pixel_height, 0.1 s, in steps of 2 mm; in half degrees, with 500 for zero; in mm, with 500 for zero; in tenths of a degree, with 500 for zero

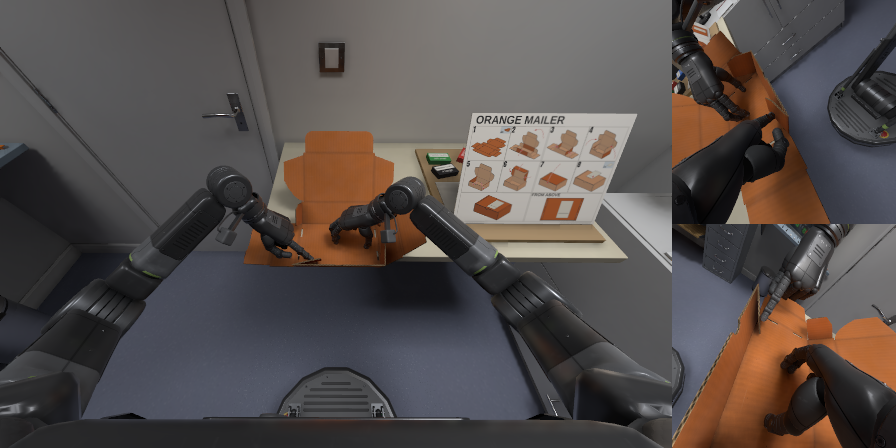R 44 547 391, 0 100 1, -96 -1 27, 70, tips 15 5 124, 23 89 125, 6 89 125, -10 41 65, -22 40 59. L -161 525 339, -27 96 -1, -96 -27 -2, 0, tips 34 -83 87, 28 -141 100, 5 -40 64, -10 -38 58, -21 -37 54. Base. Camera 1444, 0 77 64, 100 0 0

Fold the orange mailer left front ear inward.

R351243444499500500501t500499501i500501500m500501501r500500500l500500500 L274253459500500500500t500500500i500495494m500501500r500501501l500500501 B500500500
